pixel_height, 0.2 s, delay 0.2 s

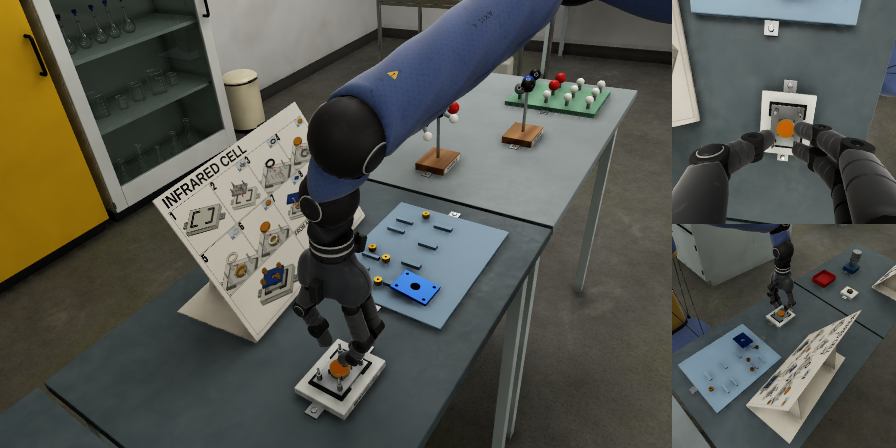R -58 609 564, -6 100 1, 83 5 -55, 23, tips 0 -24 177, 15 22 178, -15 22 178. Camera 684, -6 57 82, 100 10 0

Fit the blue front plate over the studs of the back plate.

R356312098509464544521t500490500i500510500m500511500
